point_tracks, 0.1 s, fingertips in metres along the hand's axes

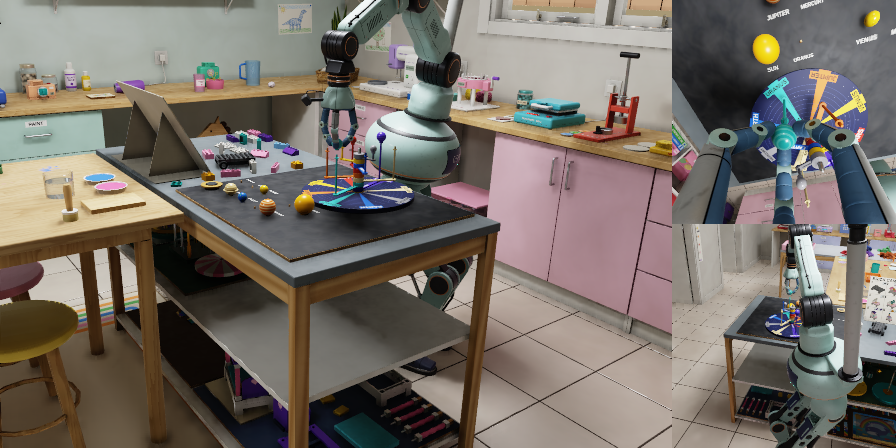R 3 -222 1745, -3 94 34, 15 -33 93, 24, tips 0 -20 147, 17 10 147, -18 10 147. Base. Camera 1331, 2 -94 -34
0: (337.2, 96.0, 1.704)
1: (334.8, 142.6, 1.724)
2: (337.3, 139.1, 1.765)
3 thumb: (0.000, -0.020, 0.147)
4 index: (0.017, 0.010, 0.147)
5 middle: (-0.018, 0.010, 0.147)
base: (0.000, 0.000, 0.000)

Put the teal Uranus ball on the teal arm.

0: (337.5, 97.8, 1.707)
1: (335.2, 143.7, 1.732)
2: (336.8, 141.6, 1.760)
3 thumb: (0.000, -0.012, 0.144)
4 index: (0.006, 0.003, 0.142)
5 middle: (-0.006, 0.004, 0.142)
